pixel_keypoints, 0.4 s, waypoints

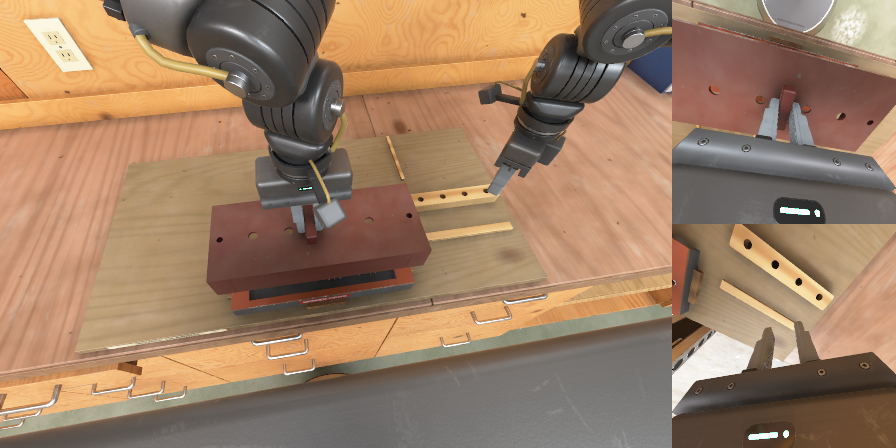R 295 -78 550, 0 54 84, 58 -69 44, 29. L -39 -3 454, -1 55 84, -99 13 -10, 16. Base. Head -9 57. Camera 563, 0 -55 -84

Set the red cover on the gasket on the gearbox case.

R698356497656449498665422498 L466415500467500502480497499 B500500500
